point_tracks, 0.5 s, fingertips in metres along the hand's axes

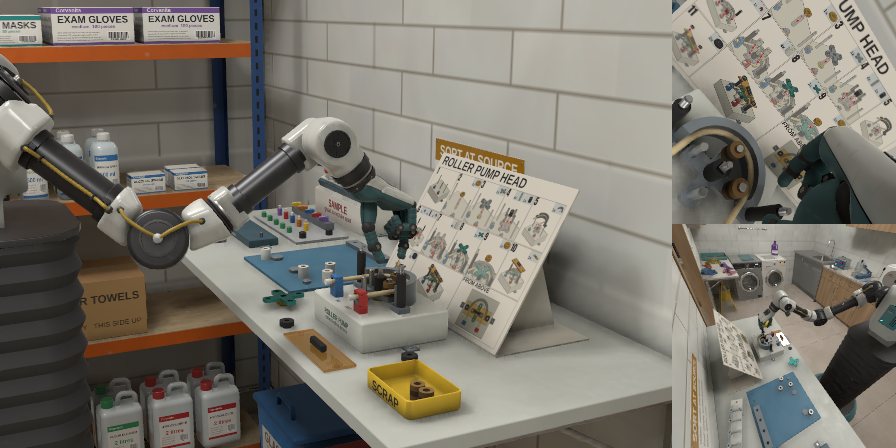R 91 49 1488, 11 99 8, 84 -13 53, 16, tips 15 26 124, 15 69 126, 6 43 74, -10 40 66, -21 39 59. Base. Camera 554, 0 -97 -24
0: (381.9, 180.8, 1.478)
1: (380.8, 253.6, 1.478)
2: (397.9, 250.4, 1.497)
3 thumb: (0.015, 0.026, 0.124)
4 index: (0.015, 0.069, 0.126)
5 middle: (0.006, 0.043, 0.074)
6 ring: (-0.010, 0.040, 0.066)
7 little: (-0.021, 0.039, 0.059)
base: (0.000, 0.000, 0.000)

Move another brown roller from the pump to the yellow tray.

0: (378.7, 194.6, 1.507)
1: (378.9, 266.1, 1.506)
2: (395.1, 262.7, 1.525)
3 thumb: (0.015, 0.025, 0.124)
4 index: (0.015, 0.069, 0.125)
7 little: (-0.022, 0.039, 0.058)
